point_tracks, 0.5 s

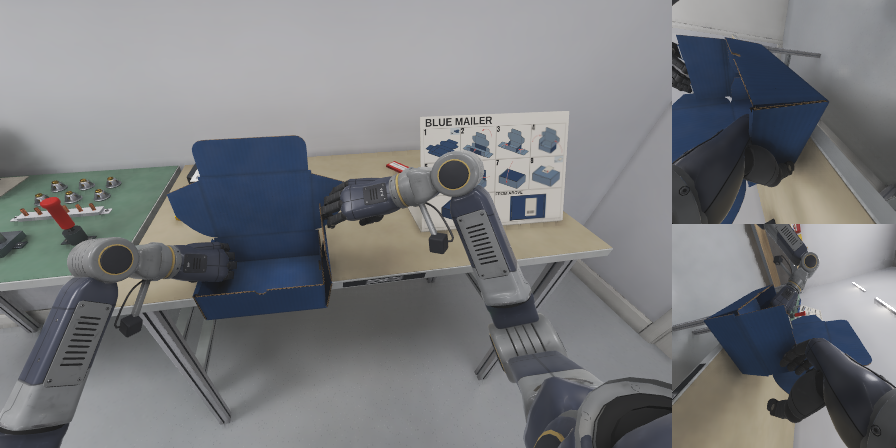R 26 -5 584, -25 28 93, -97 1 -26, 53, tips 15 13 125, 21 81 126, 4 82 125, -12 82 122, -28 84 109. L -266 106 633, -17 16 97, -99 -3 -17, 8, tips 14 -35 124, 21 -62 124, 4 -55 125, -13 -54 121, -28 -57 110. Base. Camera 1361, 0 -78 -62
0: (367.6, 200.3, 0.473)
1: (363.9, 220.4, 0.594)
2: (330.1, 220.6, 0.575)
3: (0.015, 0.013, 0.125)
4: (0.021, 0.081, 0.126)
5: (0.004, 0.082, 0.125)
6: (-0.012, 0.082, 0.122)
7: (-0.028, 0.084, 0.109)
10: (201.4, 269.7, 0.516)
11: (210.2, 269.8, 0.631)
12: (223.5, 269.9, 0.635)
13: (0.014, -0.035, 0.124)
14: (0.021, -0.062, 0.124)
15: (0.004, -0.055, 0.125)
16: (-0.013, -0.054, 0.121)
17: (-0.028, -0.057, 0.110)
base: (0.000, 0.000, 0.000)

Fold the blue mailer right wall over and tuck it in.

0: (355.4, 200.5, 0.475)
1: (353.1, 220.0, 0.597)
2: (318.5, 220.2, 0.576)
3: (0.015, 0.012, 0.125)
5: (0.005, 0.084, 0.125)
10: (202.8, 272.4, 0.521)
11: (213.3, 271.4, 0.636)
12: (222.6, 271.4, 0.640)
13: (0.014, -0.041, 0.122)
15: (0.004, -0.053, 0.124)
